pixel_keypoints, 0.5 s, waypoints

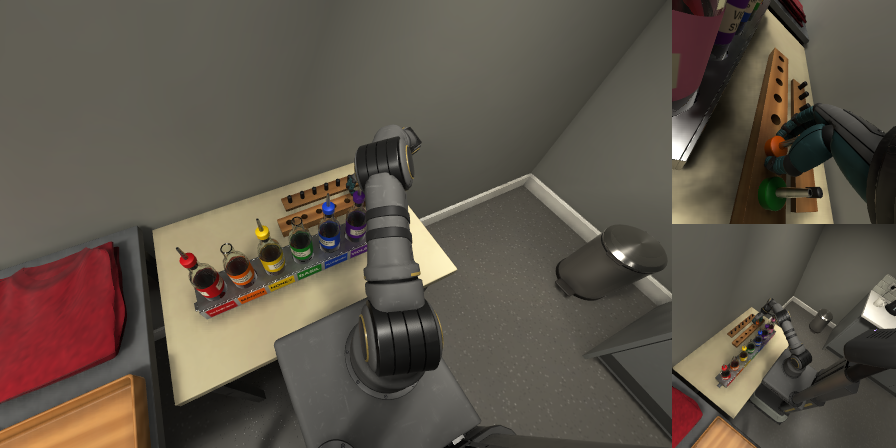R 77 -97 902, 0 56 83, -100 0 0, 28, tips 13 17 104, 17 59 105, 4 58 105. Base. Camera 733, 0 -56 -83

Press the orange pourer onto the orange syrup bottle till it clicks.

R527411501528453500519453501t501511498i500493499m500494499 B500500500
